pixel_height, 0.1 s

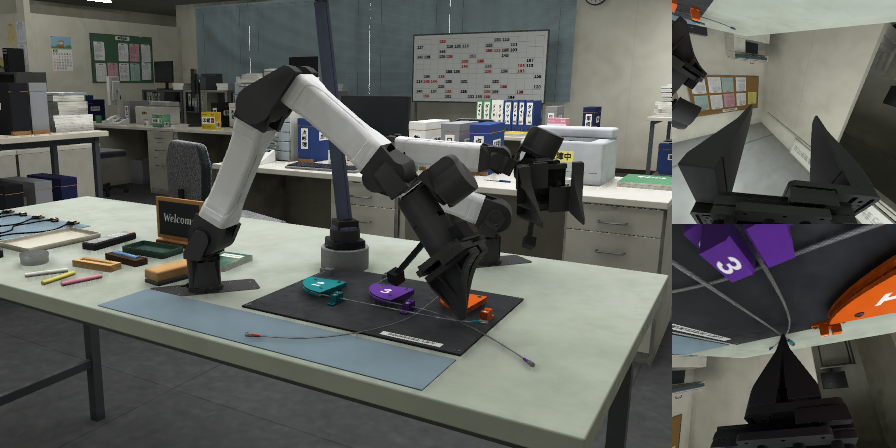R 194 352 1001, 49 75 -46, 67 1 74, 0. L 418 250 1221, 7 14 -99, 100 -7 6, 75. Camera 378, 0 21 98, 100 0 0

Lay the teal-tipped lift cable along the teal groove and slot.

R458318017501499501500 L560220128
